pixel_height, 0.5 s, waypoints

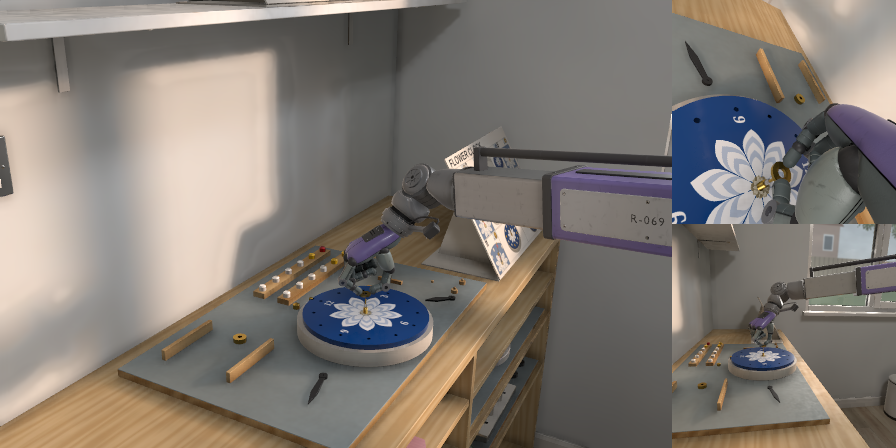R 59 558 1150, 0 100 0, -98 0 -20, 0, tips 17 33 104, 18 62 105, 7 33 73, -8 29 66, -17 31 59. Base. Camera 650, 0 34 94, 100 -1 0

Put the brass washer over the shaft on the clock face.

R365301078500500500501t501502498i500496497m500500501r500500498l501500501
